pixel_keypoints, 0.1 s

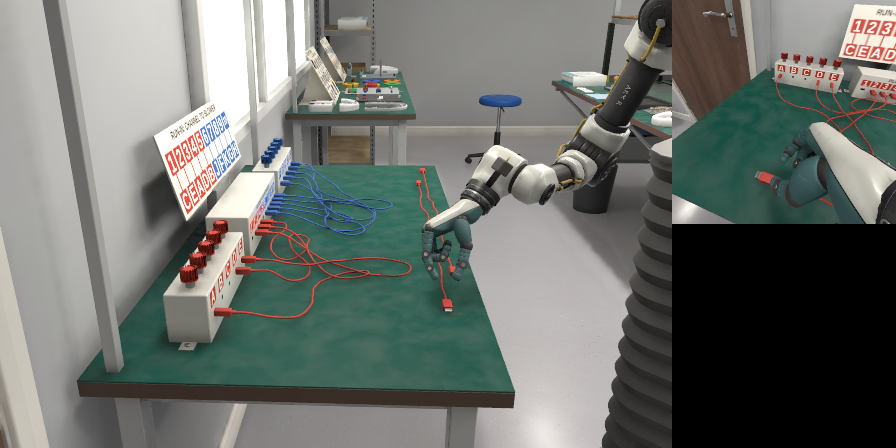R 192 86 1055, -3 98 -20, -100 -1 6, 12, tips 15 28 124, 15 66 125, 6 44 74, -10 40 66, -21 40 60. Base. Camera 507, -1 -94 -35

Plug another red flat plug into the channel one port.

R608495496620595496599594496t500500500i500500500m500500500r500500500l500500500 B500500500
